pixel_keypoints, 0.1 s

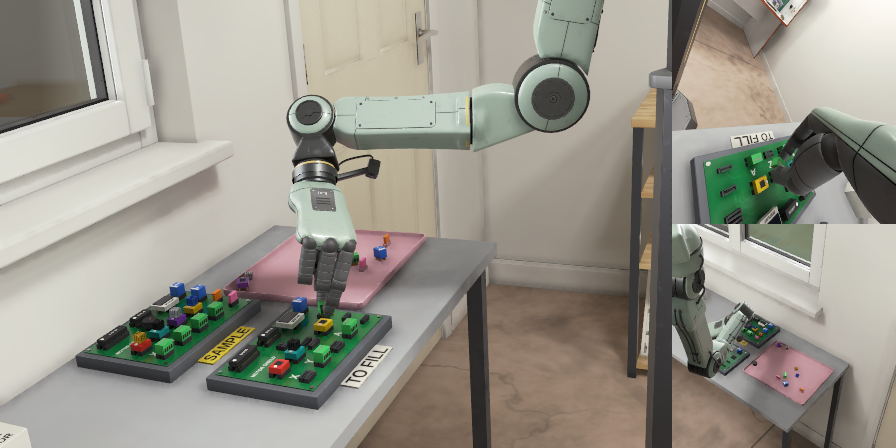R -14 108 1230, -11 96 24, 21 26 -94, 1, tips 20 41 148, 21 71 149, 8 53 77, -13 50 69. Camera 576, -9 -94 -32

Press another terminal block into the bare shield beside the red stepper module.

R486503471477629463483634468t501508497i502492498m500500499r500501499
